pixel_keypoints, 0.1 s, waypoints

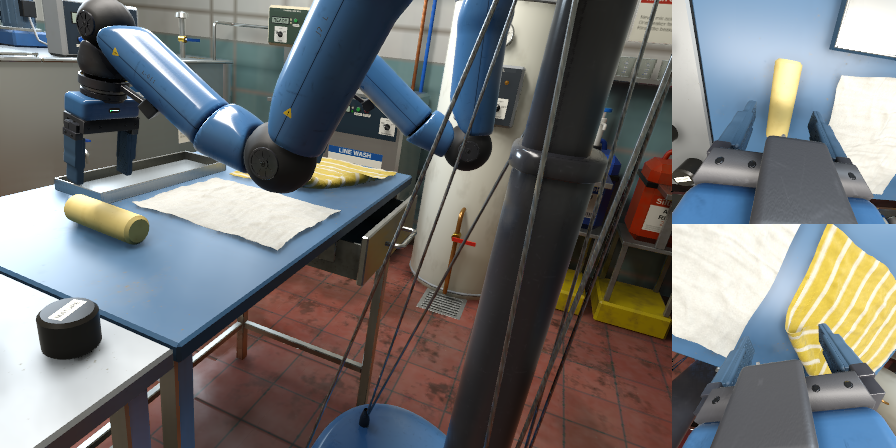R -57 -175 1025, -35 81 46, -24 -56 80, 94. L -382 -88 738, -25 88 41, 49 -25 83, 76. Base. Camera 1194, 10 -93 -37

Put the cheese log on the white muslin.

R492309500479400500469368500 L264350525293449513243467520 B500500500
